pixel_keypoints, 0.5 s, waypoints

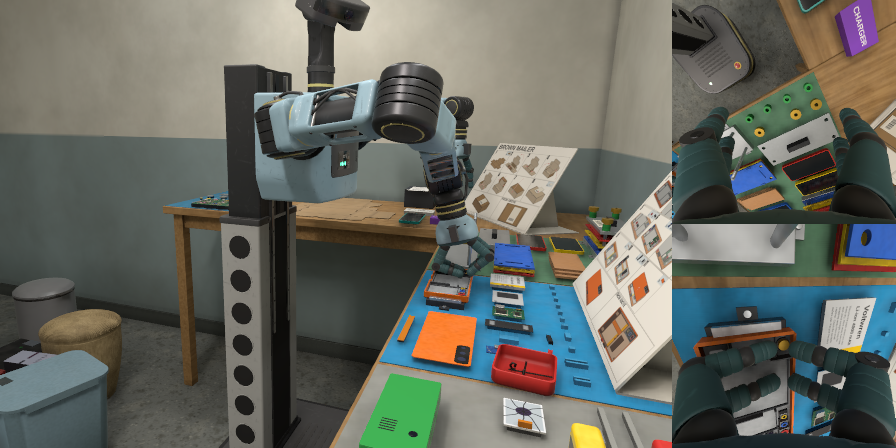R 275 113 948, 26 96 11, 90 -21 -38, 9, tips 19 -13 110, 19 12 109, -19 11 108, -19 -11 108. L 347 -116 1350, -2 98 21, 76 -12 64, 112, tips 19 66 131, 19 -66 131, -19 -66 131, -19 66 131. Base. Camera 321, 1 -98 -21

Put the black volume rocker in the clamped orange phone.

R614486498623570497634567499t500500500i500501500m500501500r500499501 L618379500i500500500m500500500r500500500 B500500500
